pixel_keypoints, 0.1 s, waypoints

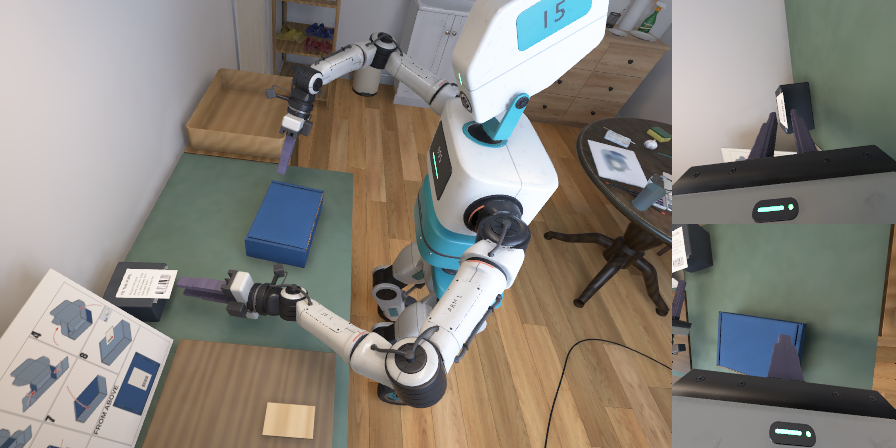R -158 -160 1040, -33 82 47, 13 -45 88, 0. L -341 143 818, -97 -10 22, 10 66 75, 26. Base. Camera 826, 11 -66 -74

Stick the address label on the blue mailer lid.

R457359501444419500446415500 L399602499355598499347583499 B501500500
